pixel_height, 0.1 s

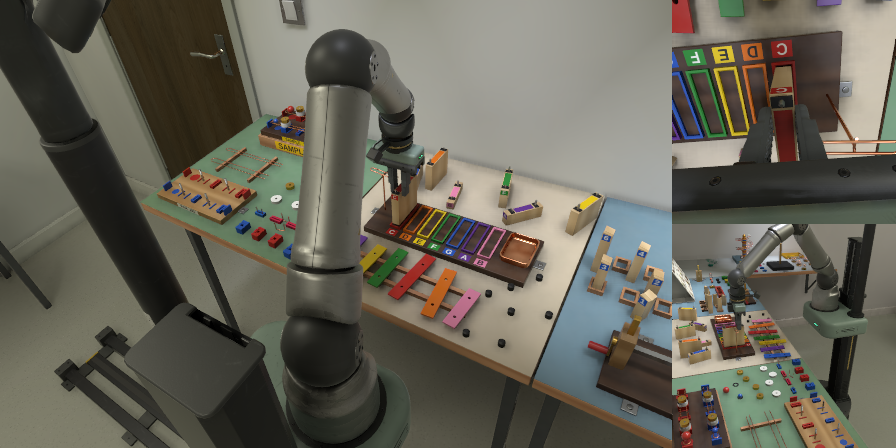R 73 687 906, 1 100 0, -82 1 57, 19. Base. Camera 810, -8 65 76, 99 12 0

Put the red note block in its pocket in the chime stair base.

R399189118500500499492 B500500500
